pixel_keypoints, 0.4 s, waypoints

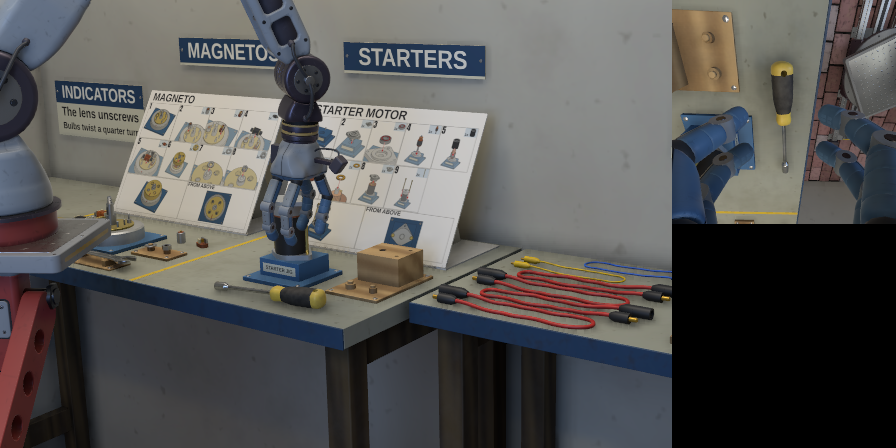R -64 8 1827, -4 96 29, -57 21 -79, 59, tips 19 -38 147, 18 37 147, -18 37 146, -18 -37 147. Base. Camera 573, -4 -97 -24

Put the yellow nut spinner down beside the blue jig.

done
